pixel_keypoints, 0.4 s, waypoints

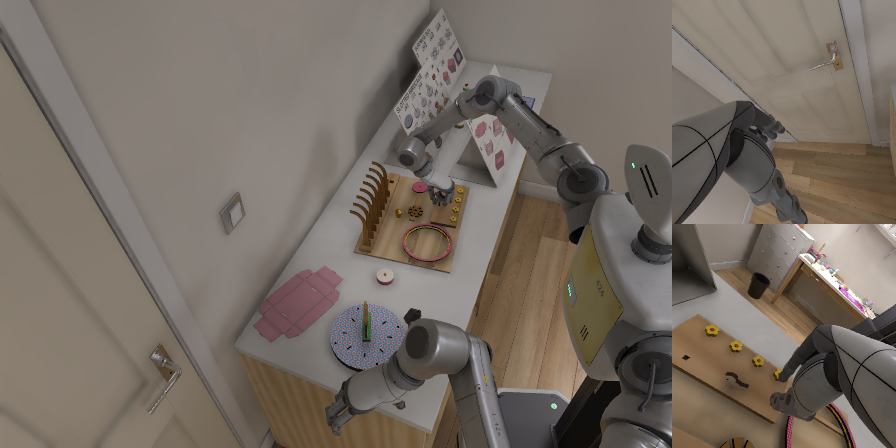R 362 -77 1720, 7 69 72, 94 20 -29, 8, tips 16 33 134, 17 68 136, 7 47 80, -11 43 71. L 57 338 909, 7 68 73, 97 -21 10, 104, tips 9 10 133, 25 -112 135, 6 -113 135, -11 -113 131. Base. Camera 1310, -7 -68 -73

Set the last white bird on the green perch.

R604423518597460518605462518t499500500i500500500m500500499r500500500 L528728501562760500498784501 B500500500
